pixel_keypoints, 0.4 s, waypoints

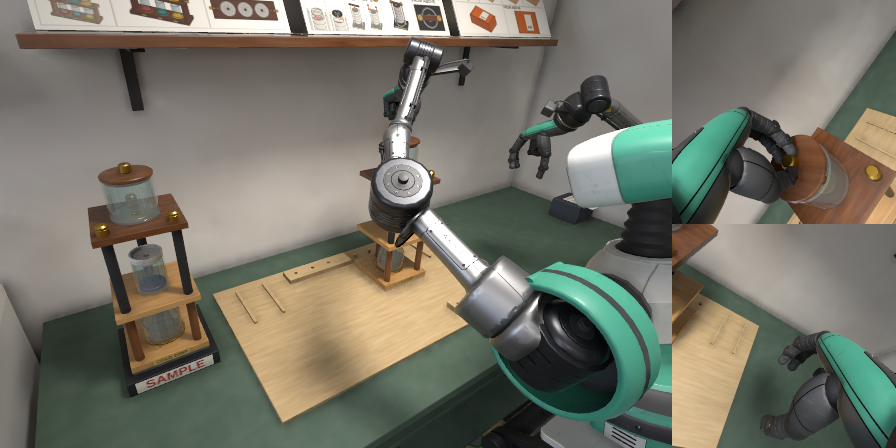R 488 -142 968, -2 89 46, -38 -43 82, 64, tips 15 7 125, 24 86 125, 7 87 125, -10 40 66, -22 39 59. L 168 -227 940, -3 84 55, 12 55 -83, 10, tips 16 -36 123, 25 -61 125, 6 -61 124, -10 -43 56, -22 -42 51. Base. Camera 660, 2 -89 -46

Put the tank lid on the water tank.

R701345500701423503677409497t500500500i500500500m500500500r500500500l500500499 L572297507567373512565369502t502478491i497514494m500511495r500500500l501500500 B500500500
